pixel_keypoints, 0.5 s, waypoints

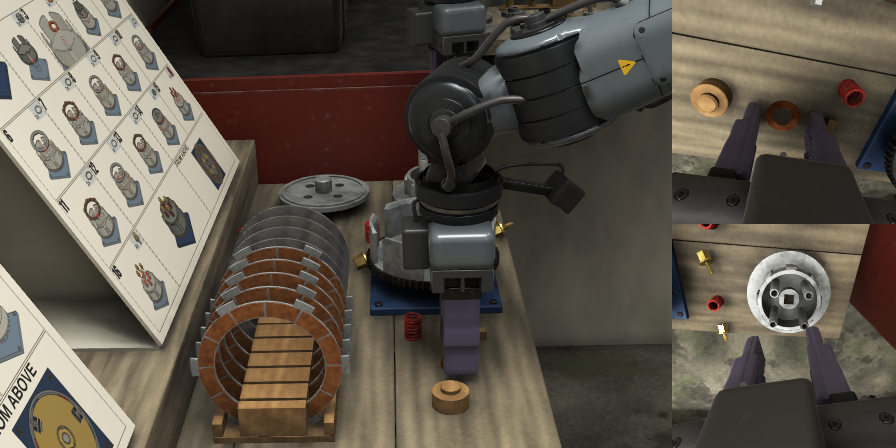R 130 -130 1163, 5 92 40, -21 -38 90, 40. L 105 102 883, 5 92 40, 5 -40 91, 42. Base. Camera 468, -5 -92 -40

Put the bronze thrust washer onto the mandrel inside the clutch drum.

R613167500 L622498505620665502623716507
